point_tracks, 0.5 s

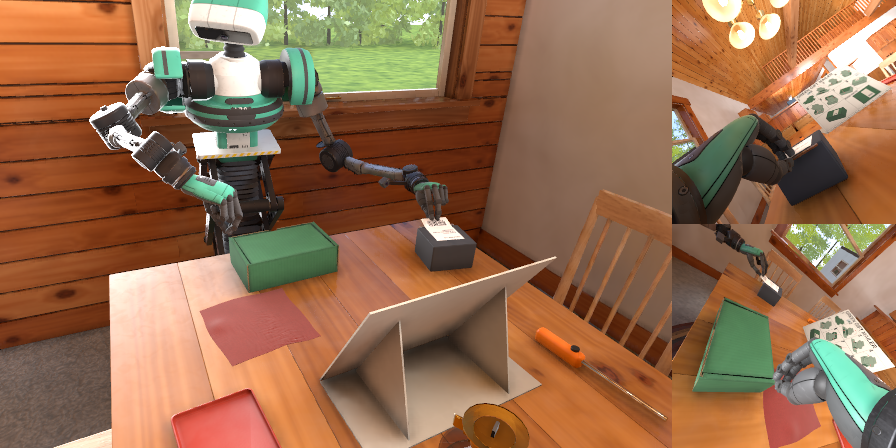R -242 8 1004, 13 90 42, 99 -13 -3, 0, tips 15 42 124, 24 52 125, 6 50 125, -10 41 60, -21 40 54. L 271 -20 1255, 15 89 -42, -17 44 88, 0, tips 15 -39 124, 23 -51 125, 6 -52 125, -10 -42 56, -22 -42 51. Base. Camera 607, 4 -90 -44
0: (213.2, 175.7, 0.953)
1: (222.1, 227.0, 1.004)
2: (230.9, 225.8, 1.004)
3: (0.015, 0.042, 0.124)
4: (0.024, 0.052, 0.125)
5: (0.006, 0.050, 0.125)
6: (-0.010, 0.041, 0.060)
7: (-0.021, 0.040, 0.054)
10: (422.3, 179.1, 1.306)
11: (431.1, 217.5, 1.264)
12: (433.7, 214.2, 1.246)
13: (0.015, -0.039, 0.124)
14: (0.023, -0.051, 0.125)
15: (0.006, -0.052, 0.125)
16: (-0.010, -0.042, 0.056)
17: (-0.022, -0.042, 0.051)
base: (0.000, 0.000, 0.000)

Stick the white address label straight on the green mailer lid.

0: (213.3, 175.7, 0.953)
1: (222.1, 227.0, 1.004)
2: (231.0, 225.8, 1.004)
3: (0.015, 0.046, 0.123)
4: (0.023, 0.049, 0.124)
5: (0.006, 0.048, 0.124)
10: (423.8, 157.3, 1.284)
11: (432.7, 195.7, 1.242)
12: (435.4, 192.0, 1.224)
13: (0.017, -0.051, 0.119)
14: (0.022, -0.046, 0.123)
15: (0.006, -0.045, 0.121)
